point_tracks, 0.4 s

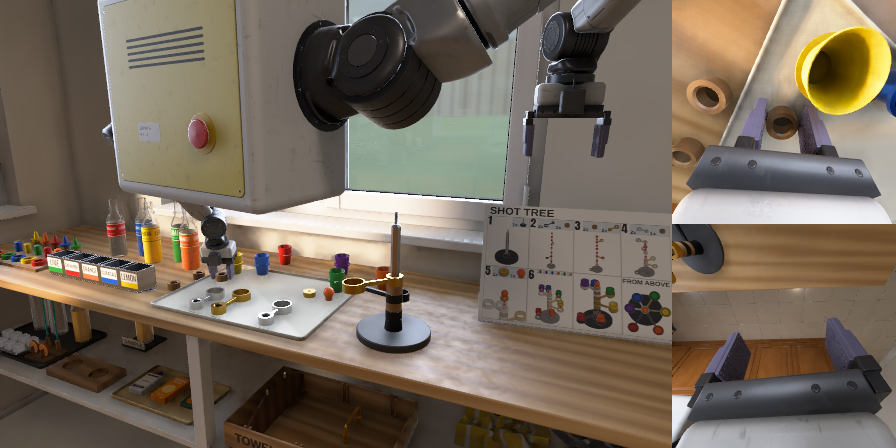R 374 -124 746, 1 97 23, 96 6 -27, 94. L -349 150 1386, 3 88 47, 100 2 -8, 41. Base. Camera 1294, 0 -97 -23
0: (569.6, 71.8, 0.718)
1: (524.2, 147.5, 0.762)
2: (599.8, 148.5, 0.730)
10: (215.6, 238.2, 1.329)
11: (231.2, 272.2, 1.383)
12: (211.8, 271.7, 1.388)
base: (0.000, 0.000, 0.000)

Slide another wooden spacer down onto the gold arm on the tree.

0: (569.6, 71.8, 0.718)
1: (524.1, 147.5, 0.762)
2: (599.8, 148.6, 0.730)
10: (215.6, 237.0, 1.327)
11: (229.9, 271.1, 1.382)
12: (213.0, 270.7, 1.386)
